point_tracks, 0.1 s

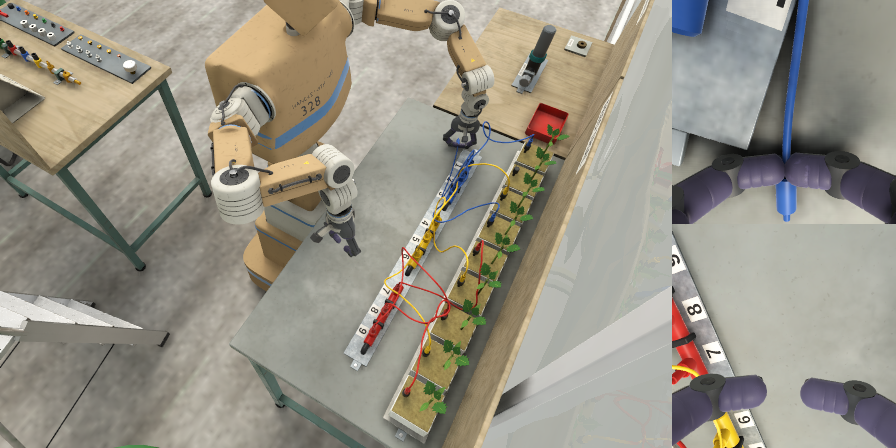R 17 58 1188, 6 56 83, -63 -62 46, 18, tips 0 -18 130, 0 17 130. L 433 -273 1615, 0 52 85, -99 -14 8, 0, tips 0 8 128, 0 -7 129. Base. Camera 2083, 0 -52 -85
0: (339.2, 219.5, 1.088)
1: (346.2, 249.9, 1.179)
2: (337.0, 240.6, 1.197)
3: (0.000, -0.018, 0.130)
4: (0.000, 0.017, 0.130)
10: (465.0, 122.5, 1.512)
11: (453.8, 146.0, 1.616)
12: (459.4, 146.8, 1.614)
13: (0.000, 0.008, 0.128)
14: (0.000, -0.007, 0.129)
base: (0.000, 0.000, 0.000)

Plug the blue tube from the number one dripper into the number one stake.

0: (339.3, 219.5, 1.088)
1: (346.3, 249.9, 1.179)
2: (337.1, 240.5, 1.197)
10: (466.4, 118.7, 1.498)
11: (455.0, 142.7, 1.601)
12: (460.7, 143.5, 1.599)
13: (0.000, -0.004, 0.120)
14: (0.000, 0.013, 0.115)
